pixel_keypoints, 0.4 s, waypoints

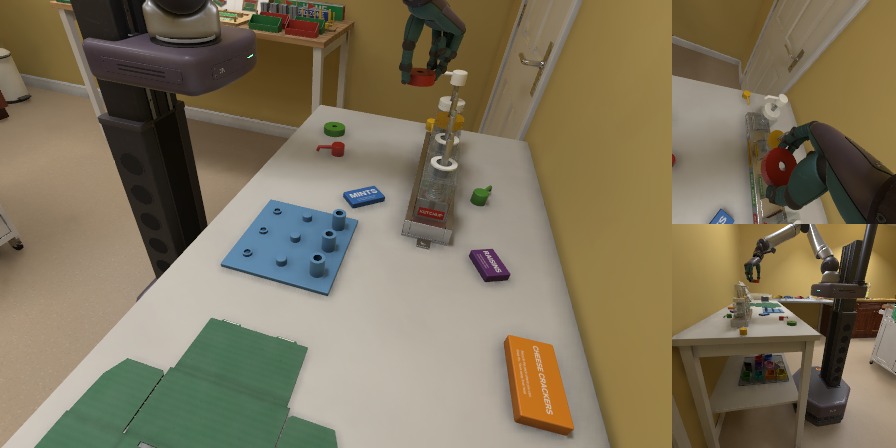R 154 -274 659, -7 78 63, 81 -32 50, 52, tips 15 11 125, 24 79 126, 6 79 125, -10 41 62, -22 40 56. Base. Camera 1289, 7 -77 -63

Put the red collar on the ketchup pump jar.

R635178346614317354611299375t500505500i500496499m500497500r500500500l500500500 B500500500
